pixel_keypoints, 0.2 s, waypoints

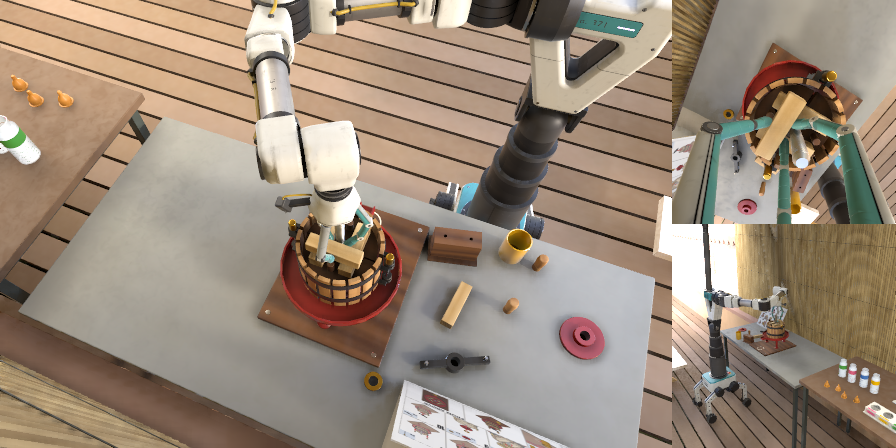R 1 40 924, 2 48 88, 38 -81 44, 31, tips 0 -27 199, 16 10 199, -16 10 199. Base. Camera 1091, -2 -48 -88

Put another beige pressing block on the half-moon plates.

R499484502496542505503518498t500505499i499497499m500496499 B500500500
